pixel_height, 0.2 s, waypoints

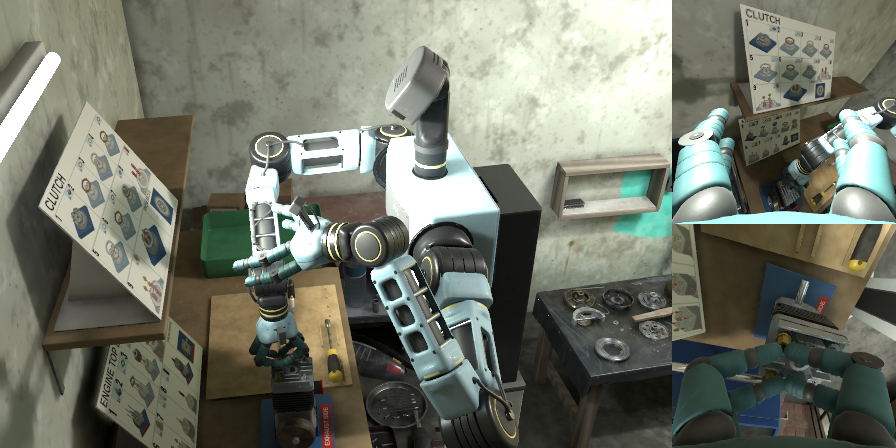R -154 1096 1115, 3 100 -9, 94 0 34, 1, tips 19 -9 108, 19 8 108, -19 6 108, -19 -6 108. L -136 665 953, -82 32 47, 41 -24 88, 112, tips 19 66 131, 19 -66 131, -19 -66 131, -19 66 131. Base. Camera 1305, -2 55 83, 100 3 0

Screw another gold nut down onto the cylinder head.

R275364207500573500499t500503499i500495497m500496497r500504497 L265243640500500500500 B500500500
